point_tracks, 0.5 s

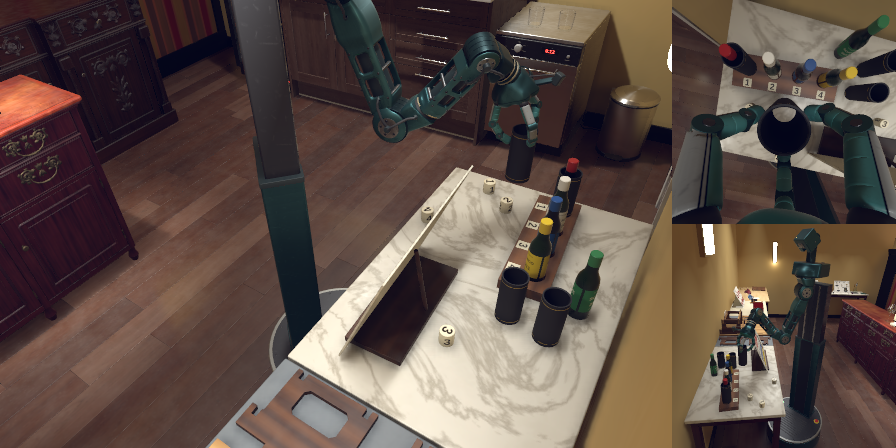R 434 -205 1185, 36 79 50, -75 56 -36, 53, tips 0 -35 152, 30 18 152, -31 18 153. Base. Camera 946, -7 -77 -64
0: (512.8, 86.3, 1.126)
1: (532.1, 126.3, 1.198)
2: (512.5, 142.2, 1.172)
3: (0.000, -0.035, 0.152)
4: (0.030, 0.018, 0.152)
5: (-0.031, 0.018, 0.153)
base: (0.000, 0.000, 0.000)

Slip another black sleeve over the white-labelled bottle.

0: (562.4, 73.9, 1.097)
1: (577.5, 117.9, 1.166)
2: (561.2, 130.2, 1.146)
3: (0.000, -0.027, 0.150)
4: (0.019, 0.011, 0.149)
5: (-0.019, 0.011, 0.149)
